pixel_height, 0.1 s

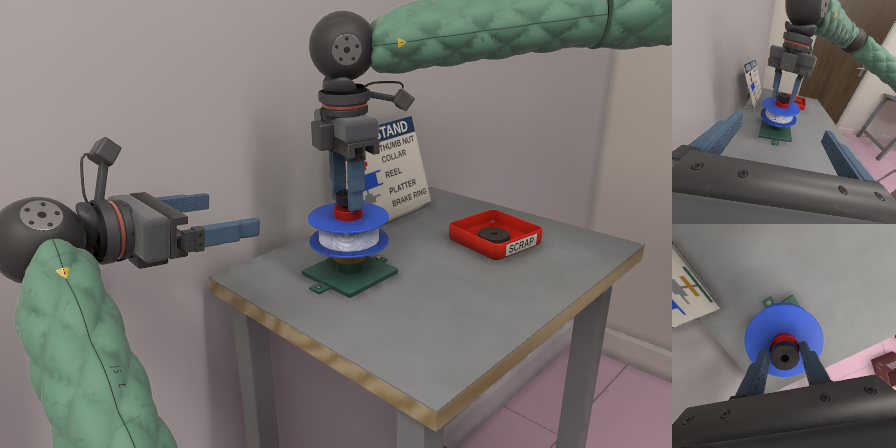R 6 291 794, 0 100 0, 43 0 -90, 42. L -148 262 664, 76 14 63, 64 0 -77, 110. Camera 418, -1 39 92, 100 4 0

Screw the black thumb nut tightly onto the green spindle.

R346195128500477500507 L222213157
